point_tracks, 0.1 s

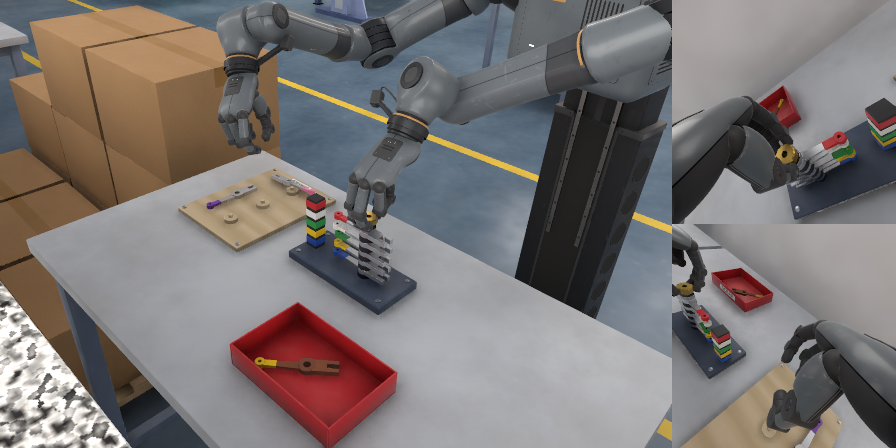R -140 -142 1055, 31 83 47, -37 56 -74, 22, tips 17 20 107, 26 73 109, 6 44 75, -13 40 67. L 54 -13 911, -3 84 54, 64 -40 66, 21, tips 17 -28 123, 25 -66 125, 6 -64 125, -13 -41 59. Base. Camera 619, 2 -84 -55
0: (234.8, 85.9, 0.998)
1: (265.1, 141.4, 1.070)
2: (254.7, 151.8, 1.039)
3: (0.017, 0.020, 0.107)
4: (0.026, 0.073, 0.109)
5: (0.006, 0.044, 0.075)
6: (-0.013, 0.040, 0.067)
10: (373.2, 146.9, 0.846)
11: (376.0, 210.1, 0.925)
12: (360.7, 220.2, 0.897)
13: (0.017, -0.028, 0.123)
14: (0.025, -0.066, 0.125)
15: (0.006, -0.064, 0.125)
16: (-0.013, -0.041, 0.059)
base: (0.000, 0.000, 0.000)

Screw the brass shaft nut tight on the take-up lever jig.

0: (234.9, 85.8, 0.998)
1: (265.2, 141.3, 1.071)
2: (254.7, 151.7, 1.039)
5: (0.006, 0.043, 0.074)
6: (-0.013, 0.040, 0.066)
10: (373.3, 147.1, 0.845)
11: (375.8, 213.6, 0.915)
12: (361.0, 216.5, 0.907)
13: (0.019, -0.045, 0.118)
14: (0.024, -0.057, 0.122)
15: (0.006, -0.057, 0.121)
16: (-0.013, -0.041, 0.058)
